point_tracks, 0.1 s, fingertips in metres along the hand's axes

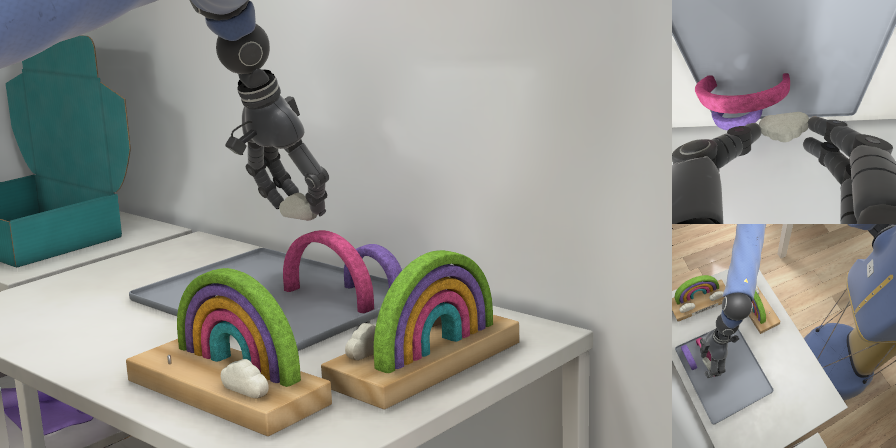R -58 -42 1744, 29 80 52, -66 -23 72, 58, tips 0 -41 177, 15 40 178, -15 37 178. Camera 1389, -6 -96 -27
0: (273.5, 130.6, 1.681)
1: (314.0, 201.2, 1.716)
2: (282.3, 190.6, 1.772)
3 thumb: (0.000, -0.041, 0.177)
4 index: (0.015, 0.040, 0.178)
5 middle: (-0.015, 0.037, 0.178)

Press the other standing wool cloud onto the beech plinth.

0: (257.1, 119.6, 1.631)
1: (295.3, 191.9, 1.670)
2: (269.9, 183.4, 1.715)
3 thumb: (0.000, -0.037, 0.177)
4 index: (0.015, 0.036, 0.177)
